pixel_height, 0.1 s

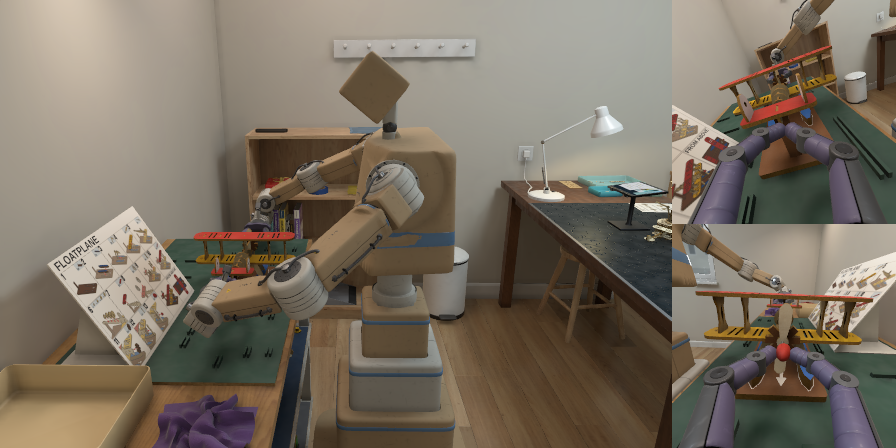R -277 563 1558, -2 0 -100, -100 0 2, 12, tips 0 -15 146, 0 13 146. L -277 549 1201, 3 10 99, 95 29 -6, 0, tips 0 9 145, 0 -5 146. Base. Camera 667, 0 31 95, 100 1 0

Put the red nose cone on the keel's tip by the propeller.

R251238104500500500488t500505499i500493498 L229281110508498473501t500498499i500504498
